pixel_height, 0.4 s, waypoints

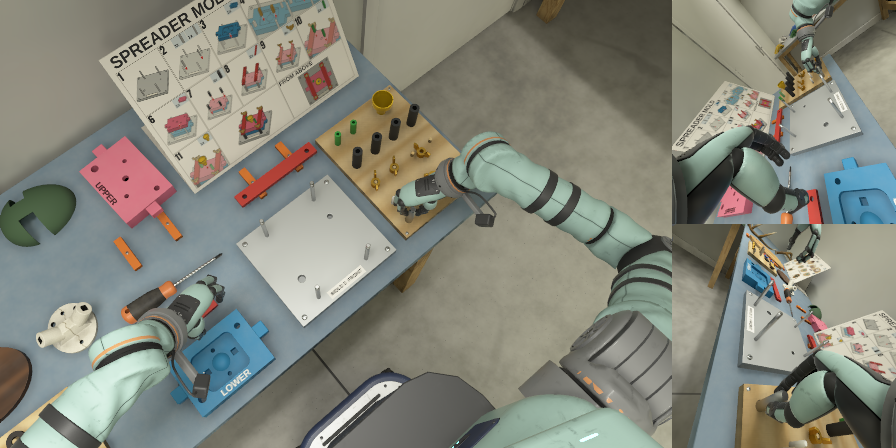R 132 919 358, -2 100 0, -100 -2 1, 4, tips 12 26 104, 13 47 106, 5 37 62. L -194 812 152, 0 100 0, -33 0 -95, 42, tips 13 -12 104, 18 -66 105, 4 -67 105. Base. Camera 959, 0 94 34, 100 0 0

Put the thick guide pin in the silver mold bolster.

R410210046500499500497t502516495i503485494m500500496 L207313146500500500501t500500500i500500500m500500500 B500499501
